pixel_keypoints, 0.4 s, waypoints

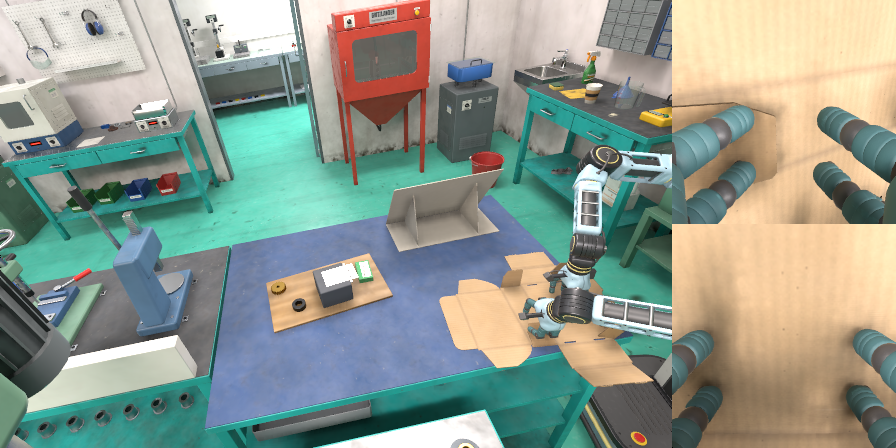R 719 238 1089, 13 80 58, -2 -58 81, 76, tips 18 -46 132, 19 46 131, -19 46 131, -19 -46 131. L 586 282 1024, 9 40 91, -7 -91 41, 34, tips 18 26 131, 19 -24 131, -19 -25 131, -19 26 131. Base. Camera 936, -13 -80 -58

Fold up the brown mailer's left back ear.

R737574506736635503718597509t499499500i500501501m500500501r500497500 L714645466683633472686667471t500499500i500499500m500500500r500500500 B500500500
